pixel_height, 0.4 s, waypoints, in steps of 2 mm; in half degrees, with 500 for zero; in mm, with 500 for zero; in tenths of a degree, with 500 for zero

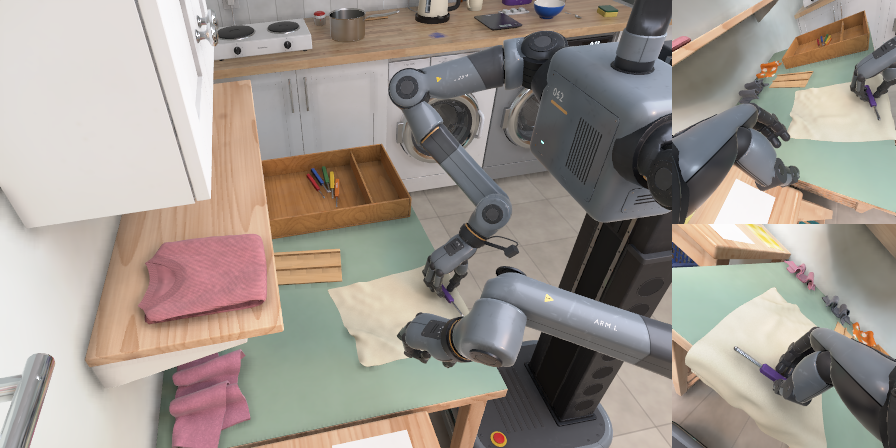R 223 850 763, 0 100 0, -95 0 -30, 10, tips 17 34 123, 25 61 124, 6 61 125, -14 59 121. L 139 718 494, 12 98 13, 78 -1 -63, 40, tips 17 -19 123, 26 -75 125, 6 -75 125, -13 -40 67. Base. Camera 1699, -3 64 77, 100 5 0

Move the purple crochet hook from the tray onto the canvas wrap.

R444290421499500501490t500507498i500495498m500498499r500500500 L432351490500500500499t500500500i500500500m500500500r500500500 B500500500
